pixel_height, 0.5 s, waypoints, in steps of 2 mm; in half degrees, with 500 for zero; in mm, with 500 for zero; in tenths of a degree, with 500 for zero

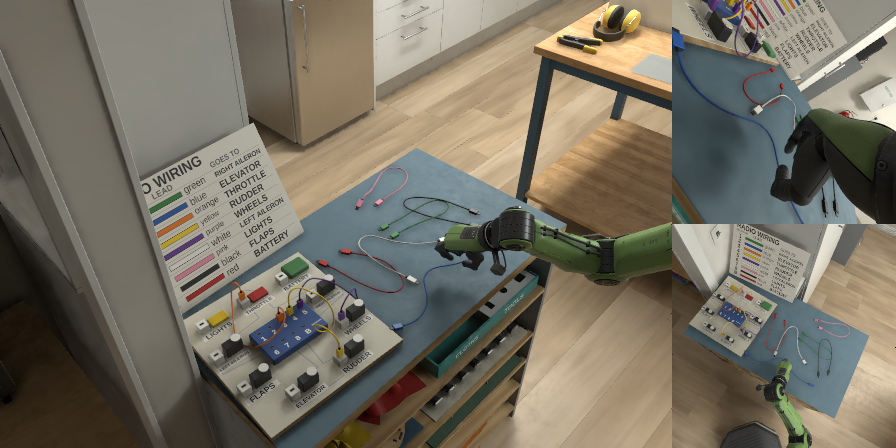R 237 1024 1027, 6 96 29, -87 -9 49, 10, tips 18 29 106, 18 65 108, 6 43 74, -10 40 66. Base. Camera 1941, -3 66 75, 100 4 0

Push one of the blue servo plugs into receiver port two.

R457261458500500500501t500500500i500500500m500500500r500500500 B500500535
